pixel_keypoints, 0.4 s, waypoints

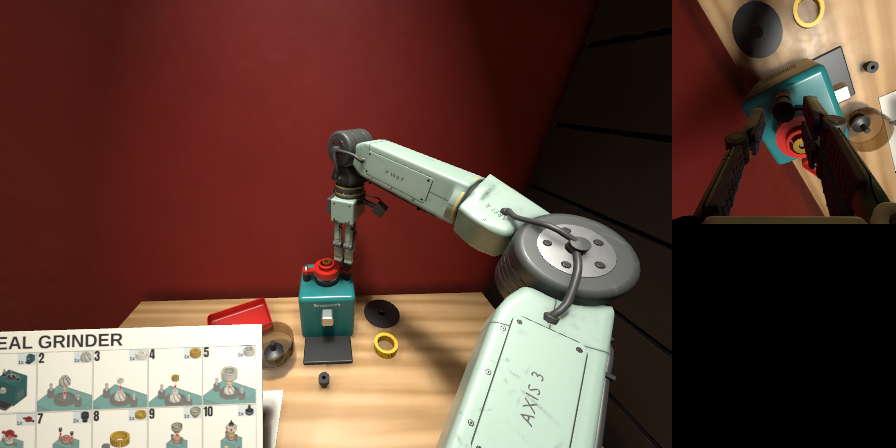R 28 65 598, -1 88 47, -40 43 -81, 36. Base. Camera 578, 0 -88 -47

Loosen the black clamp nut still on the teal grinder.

R511481514512540500507552527
